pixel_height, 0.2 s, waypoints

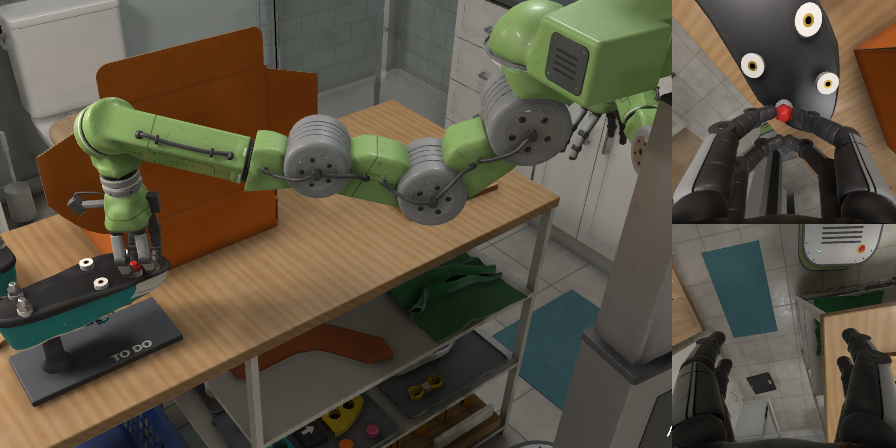R 591 869 1508, 0 100 0, -88 0 -47, 126, tips 18 -74 147, 18 74 147, -18 74 147, -18 -74 147. L -306 797 977, 7 100 0, 0 0 100, 14, tips 18 14 146, 18 -15 147, -18 -6 144, -18 6 144. Base. Camera 982, 1 59 81, 100 -1 0

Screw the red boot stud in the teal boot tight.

R592142113500500500500 L143261188500504500499t500501500i500499500m500499500r500501500 B500500500
